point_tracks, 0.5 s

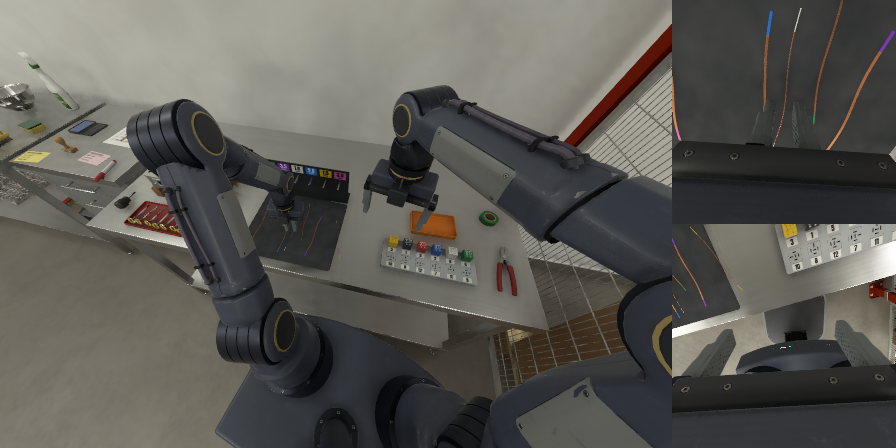R 125 -20 496, 0 60 80, 91 34 -25, 110. L -161 12 806, 0 59 80, 99 9 -6, 18. Camera 1546, 0 -60 -80
0: (405.1, 171.8, 0.399)
1: (363.9, 204.9, 0.512)
2: (421.0, 224.1, 0.479)
10: (284.0, 204.4, 0.709)
11: (295.4, 226.9, 0.805)
12: (284.9, 226.0, 0.807)

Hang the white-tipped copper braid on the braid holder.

0: (405.1, 171.9, 0.399)
1: (363.9, 204.9, 0.512)
2: (421.0, 224.1, 0.479)
10: (284.8, 205.4, 0.715)
11: (296.0, 227.7, 0.810)
12: (285.5, 226.7, 0.812)
